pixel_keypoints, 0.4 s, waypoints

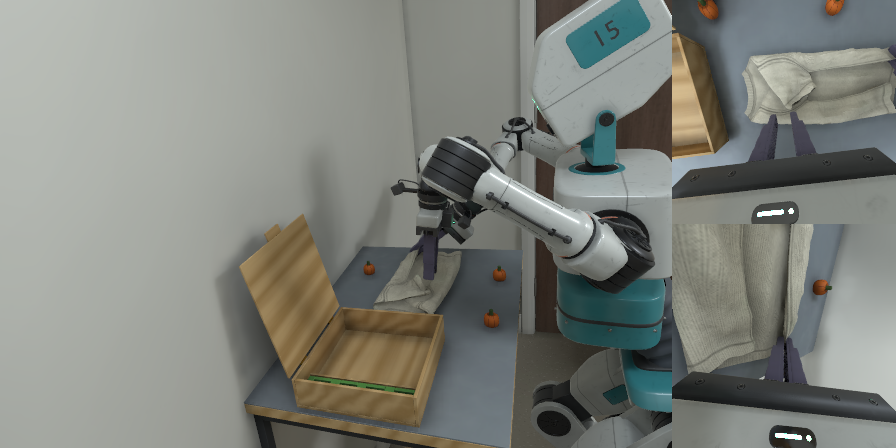R 233 77 1409, -60 61 51, -71 -70 0, 3. L 223 111 1147, 4 92 39, 36 -37 86, 25. Base. Camera 609, -14 -93 -34

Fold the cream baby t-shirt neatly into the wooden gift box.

R609501500582544500574531500 L594499500 B500500500
